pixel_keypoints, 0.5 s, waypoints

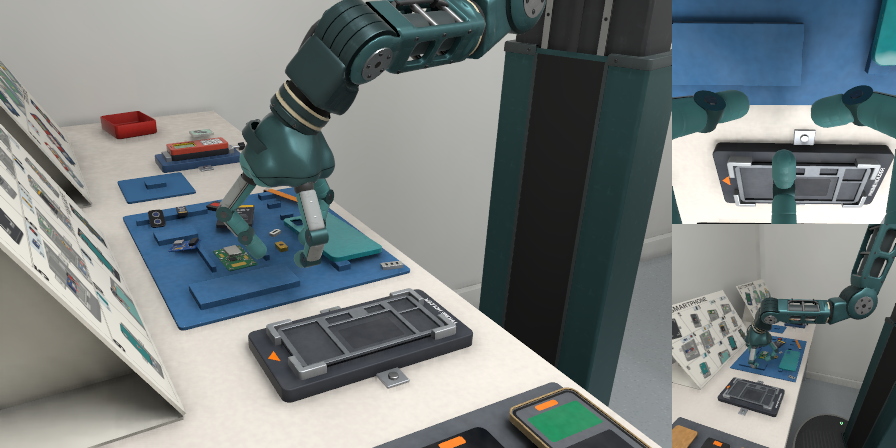R -50 34 711, 1 92 39, 100 1 -4, 47, tips 0 -36 142, 25 15 137, -26 15 138. Base. Camera 369, 0 -92 -40

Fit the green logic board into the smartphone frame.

R391365630378502621416502624t500513495i493496500m508495499 B500500500
